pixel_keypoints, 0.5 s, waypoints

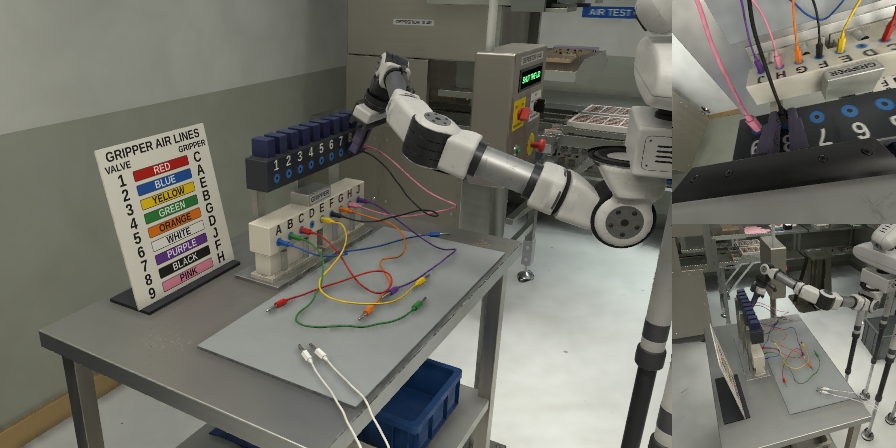R 53 -196 1625, -35 76 55, -54 31 -78, 13. Base. Camera 652, 0 -93 -35

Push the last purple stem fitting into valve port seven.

R538322499525381503515387496 B500500500
